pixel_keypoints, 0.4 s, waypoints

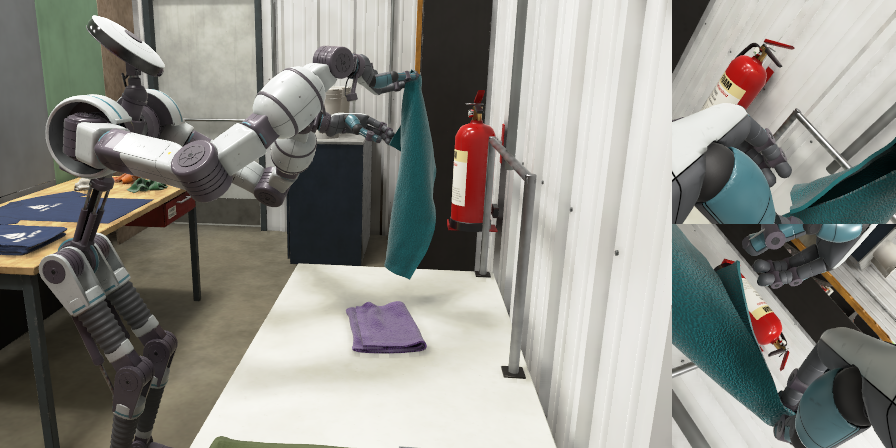R 211 -405 1677, 99 -10 5, -4 12 99, 0, tips 19 51 152, 30 63 155, 6 63 153. L 138 -259 1790, 74 49 -46, -61 21 -77, 46, tips 21 -25 153, 30 -91 155, 6 -91 154. Base. Camera 1502, 0 -97 -26

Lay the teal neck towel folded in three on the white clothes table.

R532288500575280500573284500t507532485i498476488m501492496 L530349491556376491568372496t500500500i500500500m500500500 B500500500
